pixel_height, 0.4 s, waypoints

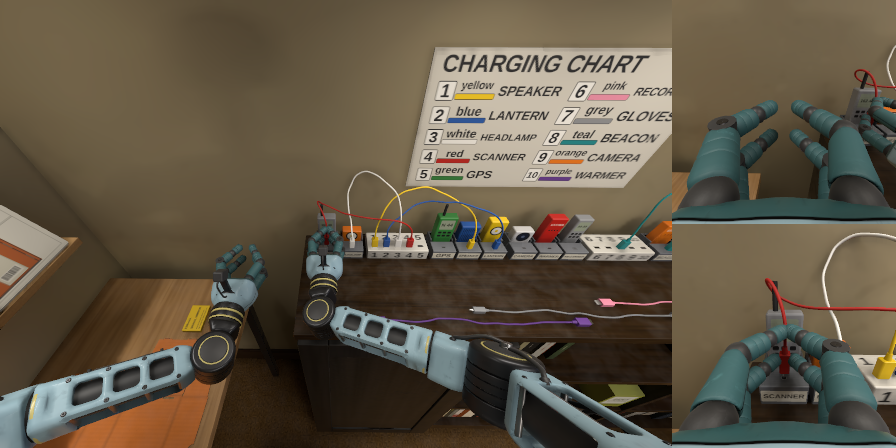R -25 493 482, 1 -4 100, 100 -2 -1, 0, tips 18 -2 130, 19 7 131, -19 12 130, -19 -10 130. L -201 465 394, 0 0 100, 100 0 0, 13, tips 19 15 131, 19 -14 131, -19 -15 131, -19 14 131. Base. Head 0 43. Camera 575, 0 68 73, 100 0 0

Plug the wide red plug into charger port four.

R325238073t500527481i500460467m500462472r500538472 L246254110499500500501t500500499i500500500m500500500r500499500 B500500500 E500500
